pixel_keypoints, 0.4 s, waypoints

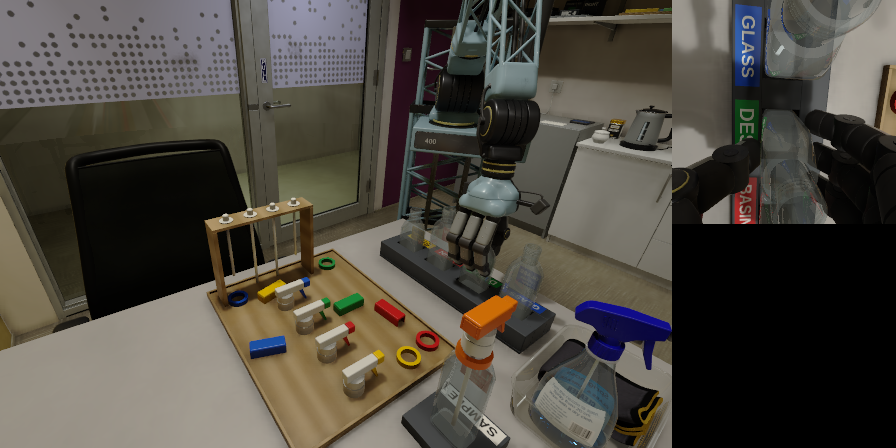R 306 72 729, -5 94 33, -82 15 -56, 34, tips 0 -29 175, 30 26 178, 0 28 178, -30 27 177. Base. Camera 508, 2 -88 -47

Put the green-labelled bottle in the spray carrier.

R650487519644563512633569524t500524491i500486496m500485496r500488497 B500500500
